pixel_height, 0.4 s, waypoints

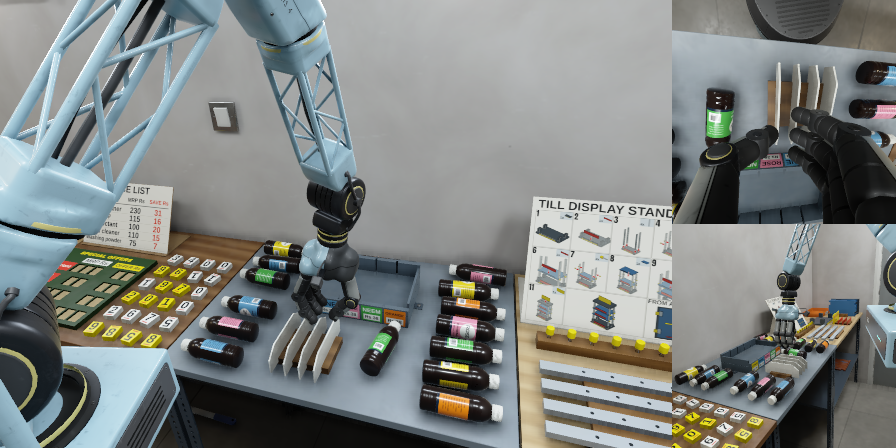R -58 591 732, -14 99 4, -94 -15 32, 14, tips 0 -20 176, 30 18 178, 0 18 178, -30 18 178. Base. Camera 717, -3 47 88, 100 6 0

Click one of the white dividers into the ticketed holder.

R325326087501500501501t500500500i500500500m500500500r500500500
